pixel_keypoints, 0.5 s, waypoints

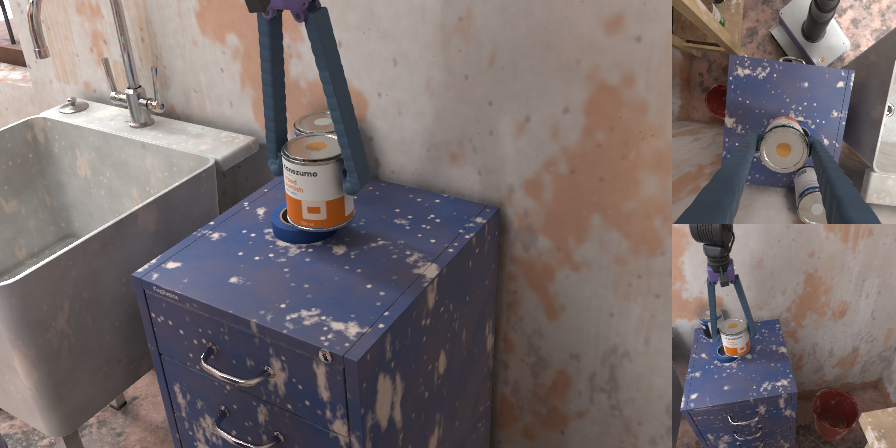R -28 -85 1157, 13 80 59, -83 -24 50, 110. Camera 630, -7 -86 -50

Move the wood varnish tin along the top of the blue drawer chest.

R563294544601404547541386537
